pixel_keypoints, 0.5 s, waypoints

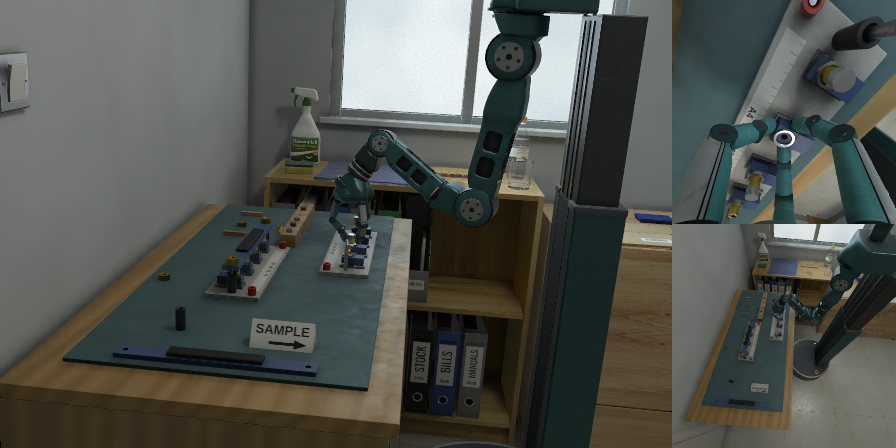R 45 31 1793, 1 97 26, 99 2 -11, 24, tips 0 -20 152, 18 10 152, -19 11 152. Base. Camera 1409, 5 -96 -27

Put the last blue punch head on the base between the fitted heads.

R517445500507516500528516499t500498500i501501500m498502500 B500500499
